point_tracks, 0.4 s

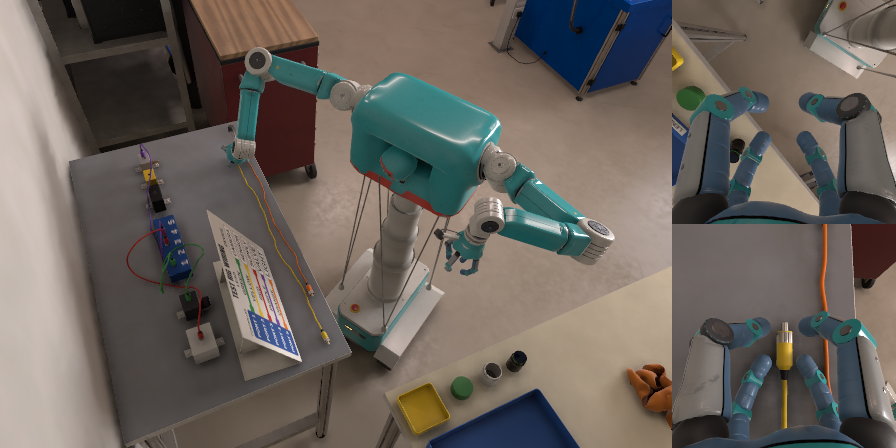R -385 -262 1952, -34 -3 94, 84 45 32, 37, tips 0 -25 123, 25 0 123, 0 25 123, -25 0 123. L 328 108 1404, -18 60 78, -60 -70 39, 39, tips 0 26 123, 26 0 123, 0 -26 123, -26 0 123. Base. Camera 1419, 6 -62 -78
0: (238.4, 150.6, 1.839)
1: (226.5, 150.1, 1.943)
2: (239.9, 157.4, 1.961)
3: (0.000, -0.025, 0.123)
4: (0.025, 0.000, 0.123)
5: (0.000, 0.025, 0.123)
6: (-0.025, 0.000, 0.123)
10: (472.7, 237.1, 1.310)
11: (448.0, 254.8, 1.415)
12: (462.9, 270.5, 1.392)
13: (0.000, 0.026, 0.123)
14: (0.026, 0.000, 0.123)
15: (0.000, -0.026, 0.123)
16: (-0.026, 0.000, 0.123)
base: (0.000, 0.000, 0.000)

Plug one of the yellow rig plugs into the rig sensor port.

0: (238.6, 152.7, 1.848)
1: (228.6, 153.2, 1.954)
2: (238.2, 158.4, 1.967)
3: (0.000, -0.016, 0.123)
4: (0.017, 0.000, 0.123)
5: (0.000, 0.017, 0.123)
6: (-0.017, 0.000, 0.123)
10: (472.7, 237.3, 1.310)
11: (447.9, 254.9, 1.415)
12: (463.0, 270.7, 1.392)
base: (0.000, 0.000, 0.001)
